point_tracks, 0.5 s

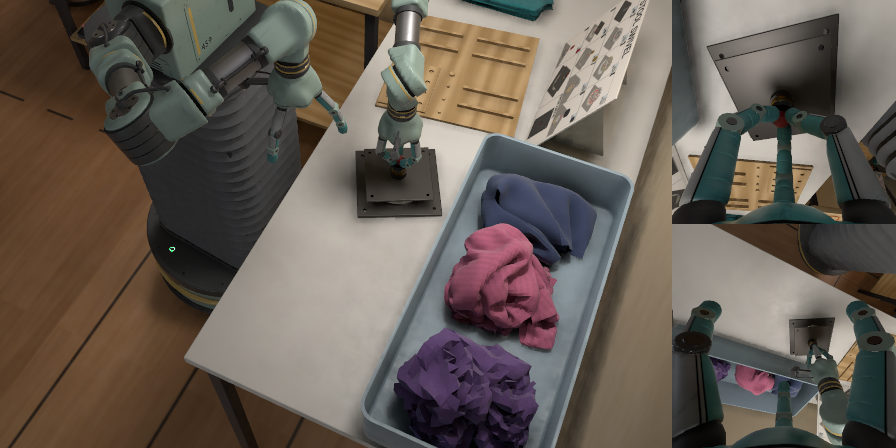R -70 -180 1311, 2 55 84, 54 -71 45, 142, tips 0 -82 147, 71 41 147, -71 41 147. L 137 -145 1569, 2 55 83, -94 29 -16, 10, tips 0 10 146, 13 -7 145, -12 -6 146. Base. Camera 2110, -2 -55 -83
0: (292.5, 78.6, 1.211)
1: (271.8, 154.7, 1.274)
2: (321.0, 97.5, 1.348)
3: (0.000, -0.082, 0.147)
4: (0.071, 0.041, 0.147)
5: (-0.071, 0.041, 0.147)
10: (400.0, 120.5, 1.469)
11: (390.8, 158.9, 1.567)
12: (403.4, 155.2, 1.572)
13: (0.000, 0.010, 0.146)
14: (0.013, -0.007, 0.145)
15: (-0.012, -0.006, 0.146)
base: (0.000, 0.000, 0.000)

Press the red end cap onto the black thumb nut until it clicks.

0: (292.4, 78.5, 1.211)
1: (271.7, 154.6, 1.274)
2: (320.9, 97.5, 1.348)
10: (400.2, 118.6, 1.465)
11: (393.2, 156.6, 1.563)
12: (401.7, 154.2, 1.566)
13: (0.000, 0.008, 0.145)
14: (0.010, -0.005, 0.144)
15: (-0.009, -0.005, 0.144)
